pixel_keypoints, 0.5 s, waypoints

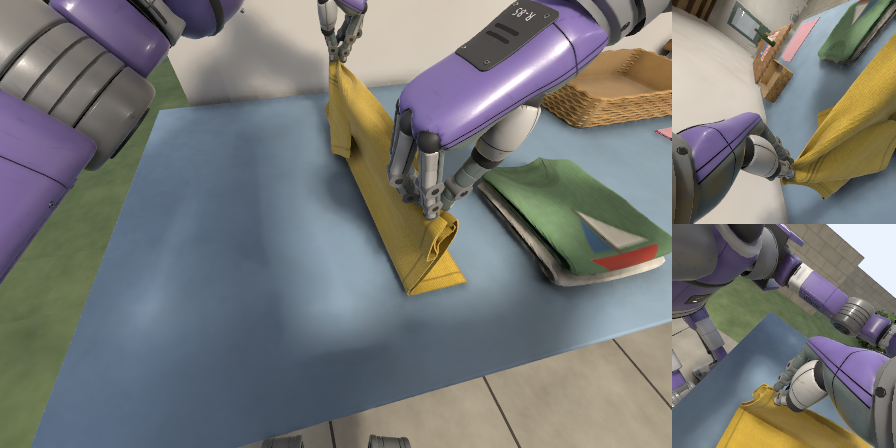R 88 -20 230, 3 61 79, -97 20 -11, 0, tips 14 35 125, 21 50 125, 2 51 126, -12 48 122. L 5 -306 454, -5 30 95, -97 19 -11, 0, tips 16 -38 126, 21 -53 126, 5 -50 127, -12 -47 122. Base. Head 0 52. Camera 326, 0 -62 -79

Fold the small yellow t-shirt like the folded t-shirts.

R580301559565491536549497541t505538481i497479489m502489494r500500500 L478146530478263522489260521t504457479i497525488m500513493 B500500500
